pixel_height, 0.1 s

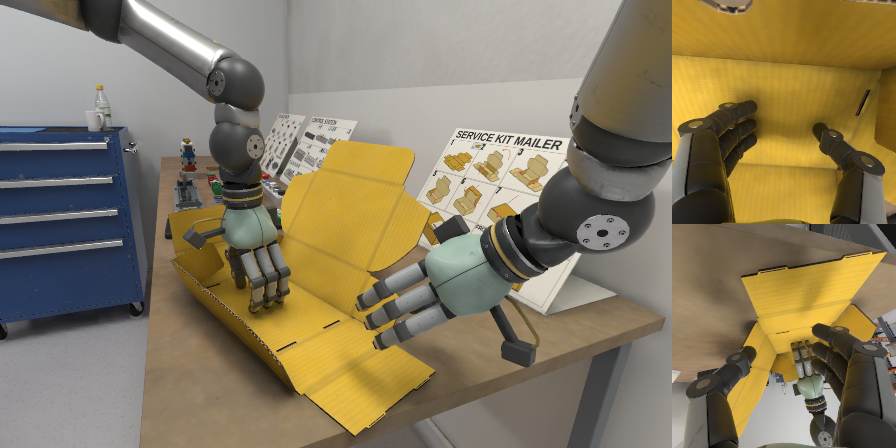R 81 236 390, -55 71 45, -72 -13 -68, 65, tips 0 -42 145, 23 40 147, 0 40 147, -23 40 147. L -127 290 538, 5 100 3, -67 1 74, 65, tips 0 43 144, 23 -38 145, 0 -39 146, -23 -40 147. Base. Camera 310, 1 31 95, 100 -3 0

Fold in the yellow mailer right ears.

R407318049500500500500t500500500i500500500m500500500r500500500 L252297004501500500501t500500500i500497503m500499501r500500500 B500500500
